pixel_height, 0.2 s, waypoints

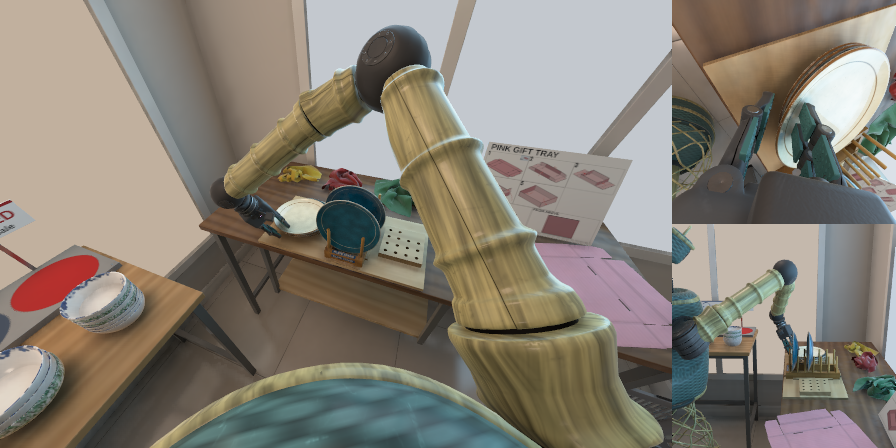R -204 551 576, 38 86 32, 66 -50 56, 35. Base. Head -11 43. Camera 610, 0 68 73, 100 0 0

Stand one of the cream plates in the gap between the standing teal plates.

R277226057500500500466 B500500501 E501500
